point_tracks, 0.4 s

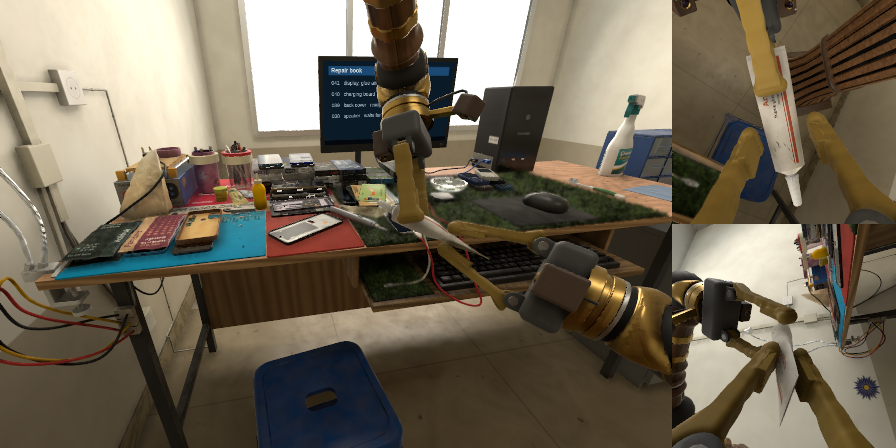R 143 21 351, -76 -41 50, -42 90 9, 10. L 102 -12 377, 5 98 -19, -47 -14 -87, 46. Camera 1032, -1 -92 -40
0: (571.3, 293.1, 0.292)
1: (460.1, 228.8, 0.350)
2: (448.5, 251.5, 0.353)
10: (406.0, 127.2, 0.399)
11: (408.2, 208.6, 0.348)
12: (420.4, 217.4, 0.406)

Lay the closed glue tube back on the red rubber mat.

0: (571.2, 292.9, 0.291)
1: (459.6, 229.4, 0.350)
2: (448.8, 250.5, 0.353)
10: (406.8, 127.1, 0.399)
11: (410.4, 210.1, 0.357)
12: (418.9, 216.3, 0.398)
